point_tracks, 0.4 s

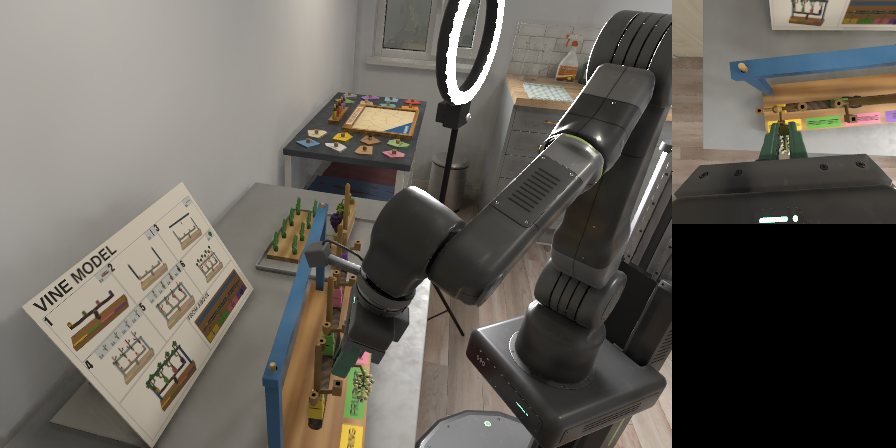R 9 182 592, -34 79 51, 13 -50 86, 12. Base. Camera 692, 4 -86 -51
0: (377.0, 297.0, 0.531)
1: (340.1, 370.1, 0.579)
2: (342.8, 351.6, 0.606)
base: (0.000, 0.000, 0.000)

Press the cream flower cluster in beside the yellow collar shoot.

0: (375.1, 299.3, 0.533)
1: (338.6, 368.1, 0.586)
2: (340.4, 356.6, 0.603)
